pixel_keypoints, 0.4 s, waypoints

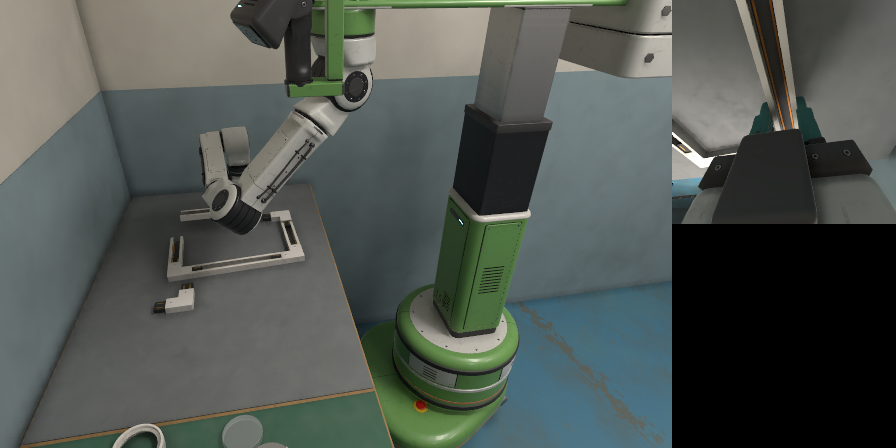R -290 -51 1358, 0 85 52, -21 -51 83, 35. Base. Camera 718, 0 -85 -52

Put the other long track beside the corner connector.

R405428505408485508408475502 B500500500
